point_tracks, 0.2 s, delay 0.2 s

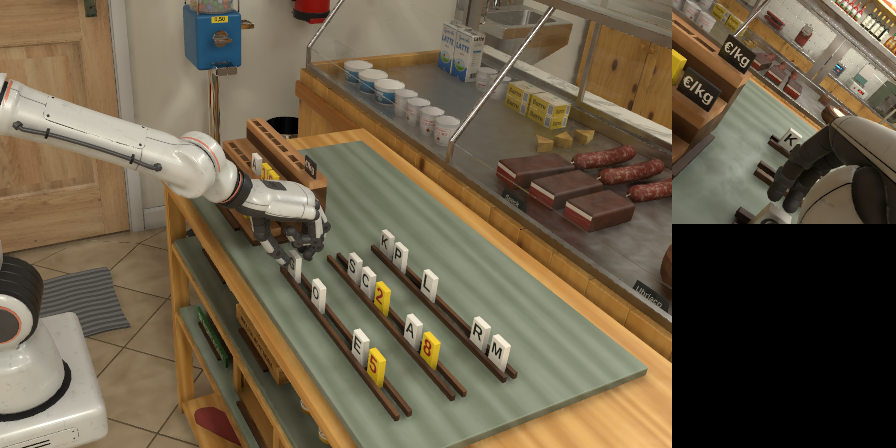R -77 52 1297, 15 80 59, 87 -38 30, 21, tips 21 45 176, 34 88 178, 9 88 178, -14 57 94, -30 55 84. Base. Camera 784, 6 -86 -51
0: (280.5, 197.8, 1.227)
1: (283.1, 255.8, 1.291)
2: (303.3, 246.8, 1.303)
3: (0.021, 0.045, 0.176)
4: (0.034, 0.088, 0.178)
5: (0.009, 0.088, 0.178)
6: (-0.014, 0.057, 0.094)
7: (-0.030, 0.055, 0.084)
base: (0.000, 0.000, 0.000)

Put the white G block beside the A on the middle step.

0: (280.6, 201.6, 1.229)
1: (286.6, 257.6, 1.296)
2: (300.3, 251.4, 1.304)
3: (0.021, 0.052, 0.176)
4: (0.034, 0.083, 0.178)
5: (0.009, 0.079, 0.178)
6: (-0.014, 0.056, 0.093)
